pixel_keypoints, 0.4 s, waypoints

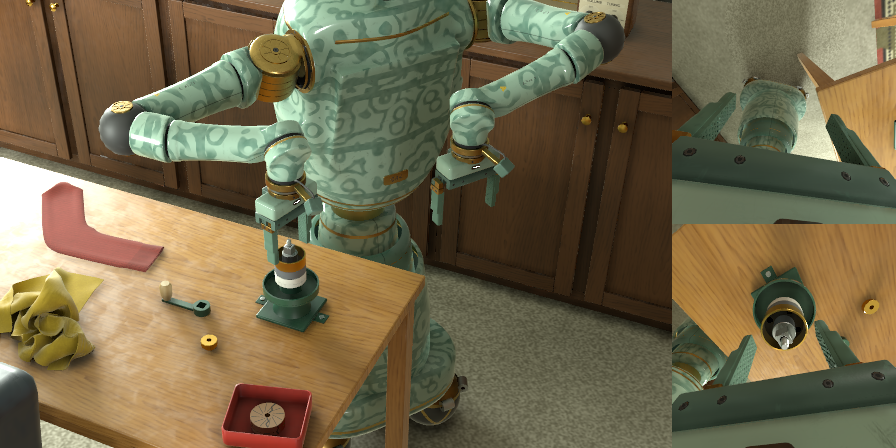R -84 39 1854, 1 81 58, -65 45 -61, 72. L 242 -30 1960, 1 80 60, -87 29 -39, 110. Camera 1268, -1 -81 -59

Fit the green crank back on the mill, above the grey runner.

R426415484444485484415517486
